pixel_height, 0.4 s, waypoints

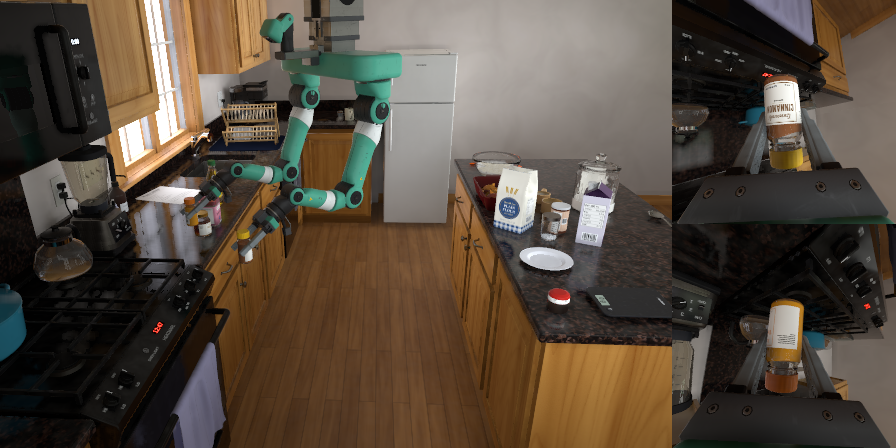R -560 673 1720, -66 53 -53, 62 0 -78, 43. L -312 672 1407, -66 53 -53, 63 0 -78, 42. Base. Camera 867, -1 39 92, 100 2 0

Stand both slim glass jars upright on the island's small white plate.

R186212195500500500490 L238248196500500500490 B472528622
